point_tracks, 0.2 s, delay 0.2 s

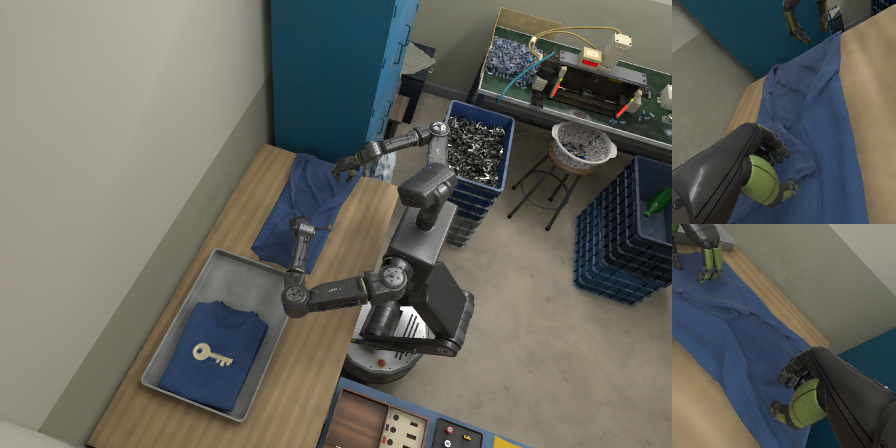R 32 -198 2015, -9 53 84, -99 -15 -1, 26, tips 15 26 124, 21 67 126, 4 68 126, -13 68 121, -28 70 109. L -138 41 1894, -9 53 84, 18 84 -51, 30, tips 15 -24 124, 21 -70 126, 4 -69 126, -13 -70 121, -28 -72 109. Base. Camera 2490, 9 -53 -84
0: (345.1, 160.8, 1.913)
1: (347.3, 179.0, 2.015)
2: (337.0, 177.4, 2.014)
3: (0.015, 0.026, 0.124)
4: (0.021, 0.067, 0.126)
5: (0.004, 0.068, 0.126)
6: (-0.013, 0.068, 0.121)
7: (-0.028, 0.070, 0.109)
10: (302.7, 217.2, 1.793)
11: (302.7, 238.0, 1.881)
12: (301.0, 227.7, 1.907)
13: (0.015, -0.024, 0.124)
14: (0.021, -0.070, 0.126)
15: (0.004, -0.069, 0.126)
16: (-0.013, -0.070, 0.121)
17: (-0.028, -0.072, 0.109)
base: (0.000, 0.000, 0.000)

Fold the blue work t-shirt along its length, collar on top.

0: (345.1, 160.8, 1.913)
1: (347.3, 179.0, 2.014)
2: (337.0, 177.4, 2.014)
10: (302.5, 216.4, 1.787)
11: (302.4, 237.3, 1.876)
12: (300.7, 227.0, 1.901)
13: (0.015, -0.025, 0.124)
14: (0.020, -0.070, 0.125)
